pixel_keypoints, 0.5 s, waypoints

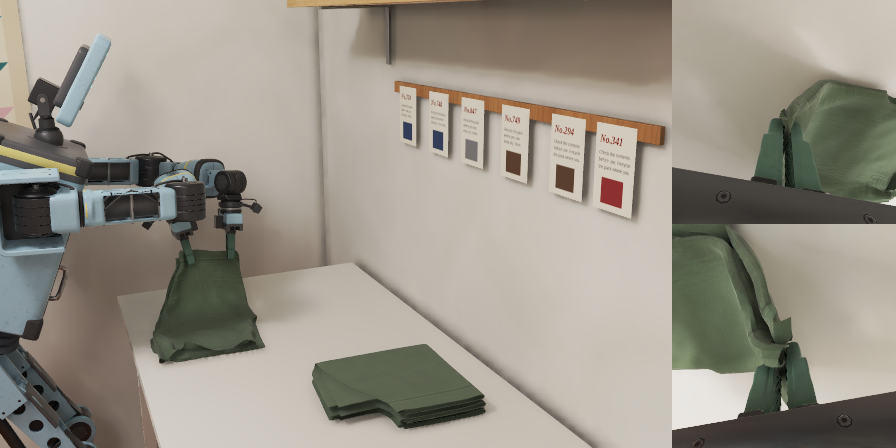R -411 101 2217, 26 95 19, -33 -10 94, 7. L -304 88 2258, -1 100 9, 35 9 -93, 5. Base. Camera 1589, -3 -96 -26

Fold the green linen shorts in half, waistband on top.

R340485490355546492354544488 L393474491396538492394536489
